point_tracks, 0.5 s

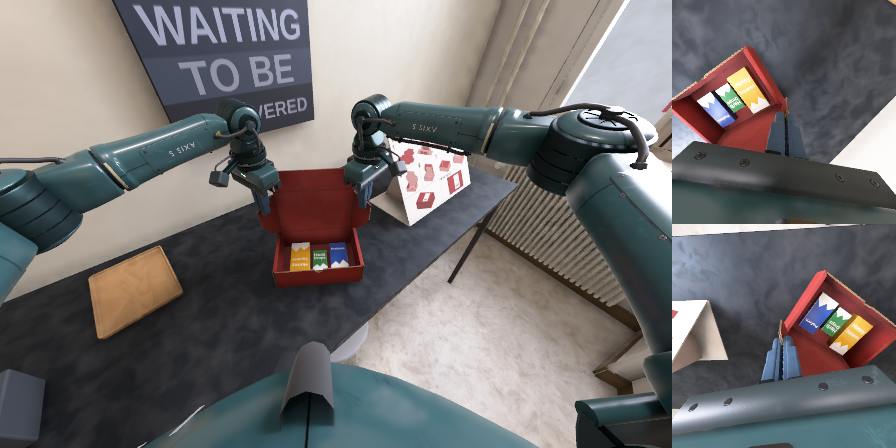R 70 -55 567, 1 72 69, -64 54 -55, 2. L -176 -37 548, 0 72 69, -79 -42 44, 2. Base. Camera 517, 0 -74 -67
0: (366.7, 157.3, 0.484)
1: (365.1, 199.1, 0.573)
2: (360.2, 203.3, 0.561)
10: (250.5, 163.4, 0.465)
11: (260.2, 206.1, 0.553)
12: (266.1, 209.6, 0.543)
base: (0.000, 0.000, 0.000)

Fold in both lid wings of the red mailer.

0: (358.6, 174.8, 0.452)
1: (357.8, 212.1, 0.549)
2: (349.6, 212.4, 0.548)
10: (262.0, 179.9, 0.437)
11: (269.9, 218.2, 0.532)
12: (278.4, 217.3, 0.534)
